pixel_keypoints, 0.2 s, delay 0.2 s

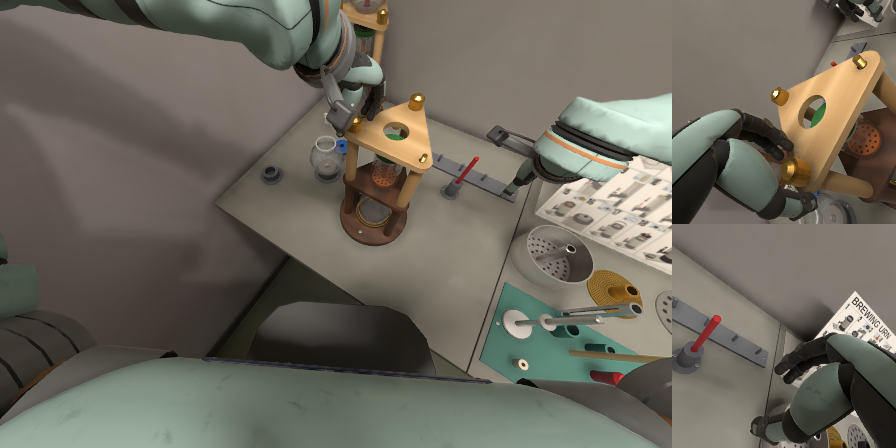R 337 -72 420, 1 44 90, 80 -54 26, 45, tips 13 11 104, 20 68 106, 6 69 106. L 29 -158 342, -6 31 95, -75 62 -24, 44, tips 13 -11 104, 20 -67 105, 5 -68 105. Base. Head 4 55. Camera 1322, -1 -44 -90

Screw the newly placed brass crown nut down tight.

R738365500t500500500i500500500m500500500 L534185557510343525535317524t500501500i500500500m500500500 B500500500
